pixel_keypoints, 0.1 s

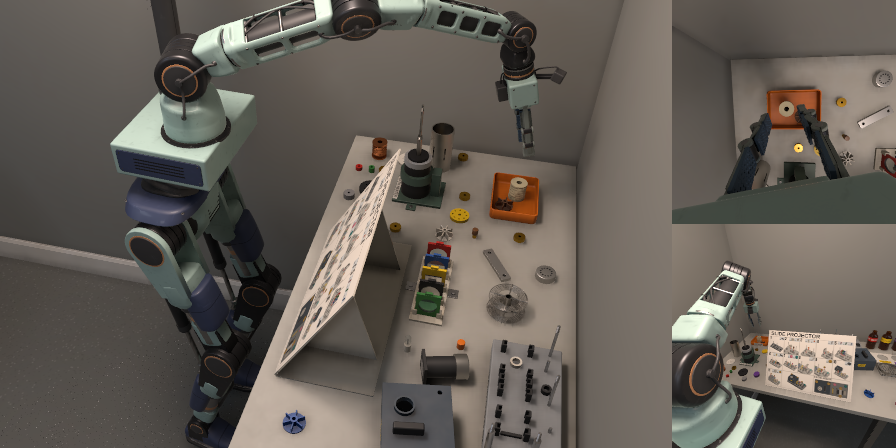R 437 -193 1623, 25 72 65, 0 67 -74, 48. Base. Camera 1109, 0 -75 -66

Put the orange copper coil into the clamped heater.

R686274479685330480691356479 B500500500
